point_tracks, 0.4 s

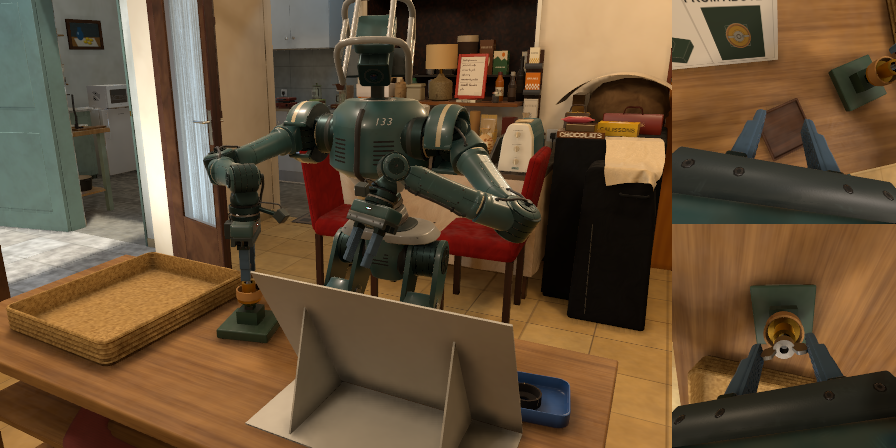R -195 103 1253, 0 96 28, -3 28 -96, 51. L 46 73 1191, -37 93 -6, -65 -21 73, 44. Base. Camera 598, -2 -96 -28
0: (244.6, 217.6, 1.219)
1: (250.0, 263.9, 1.287)
2: (244.3, 275.4, 1.219)
10: (377.2, 205.1, 1.197)
11: (346.6, 253.8, 1.214)
12: (367.1, 261.6, 1.167)
base: (0.000, 0.000, 0.000)

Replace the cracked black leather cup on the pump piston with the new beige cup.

0: (244.7, 221.4, 1.221)
1: (249.7, 268.2, 1.284)
2: (244.9, 278.2, 1.225)
10: (377.2, 205.0, 1.197)
11: (346.6, 253.8, 1.214)
12: (367.1, 261.6, 1.167)
